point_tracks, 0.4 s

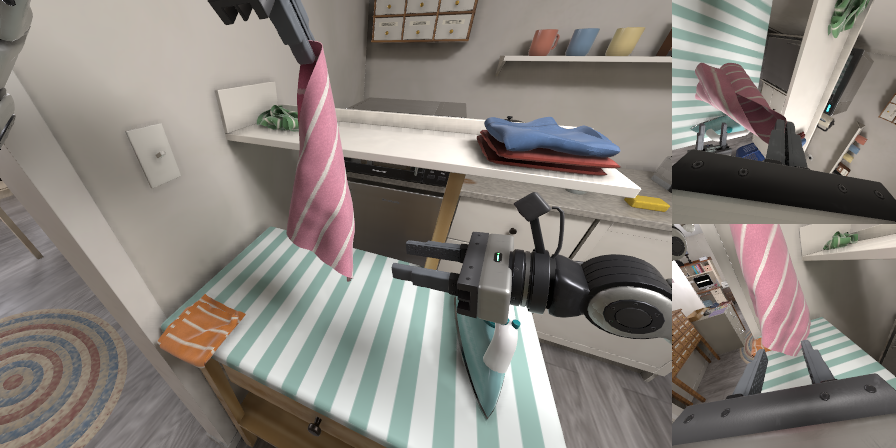R 104 50 359, -82 -8 57, 53 -48 70, 48. L -36 -199 283, 33 26 91, 26 -95 18, 2. Base. Head 6 34. Camera 1374, 0 -83 -56
0: (509.3, 275.2, 0.291)
1: (399.1, 273.0, 0.335)
2: (414.8, 245.5, 0.382)
10: (227.0, -109.7, 0.174)
11: (305.9, 38.5, 0.285)
12: (300.5, 54.4, 0.281)
base: (0.000, 0.000, 0.000)
head: (0.098, 0.600)

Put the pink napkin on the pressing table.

0: (489.4, 301.9, 0.292)
1: (384.0, 285.0, 0.347)
2: (406.5, 259.0, 0.390)
10: (227.2, -109.9, 0.174)
11: (305.8, 39.1, 0.285)
12: (300.9, 53.7, 0.281)
